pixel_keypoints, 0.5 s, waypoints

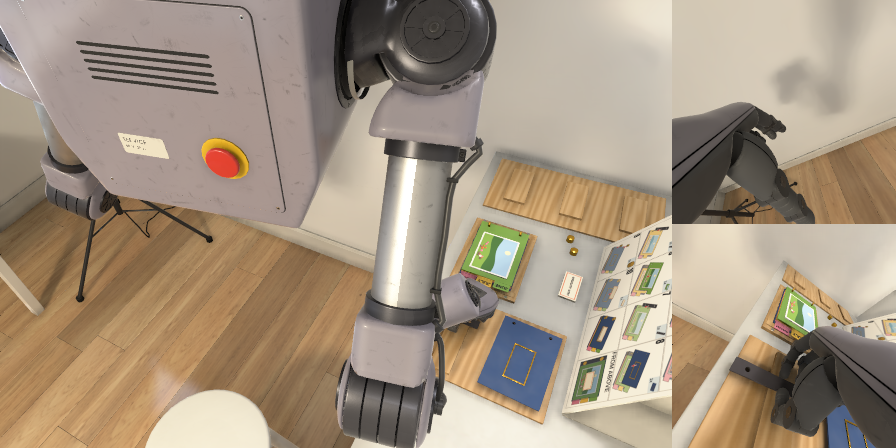R 248 187 1000, 5 69 73, 62 -59 51, 5, tips 16 31 108, 22 58 109, 5 44 71, -11 40 63, -27 38 57. L -336 -247 1257, 5 68 73, -28 71 -65, 96, tips 15 12 123, 26 -105 124, 5 -106 125, -16 -106 122, -40 -102 103. Base. Camera 1619, -5 -69 -73

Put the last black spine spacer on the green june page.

R631583497621642499626632496t501506498i500494498m500500495r500501495l500500497 L353288500 B500500500
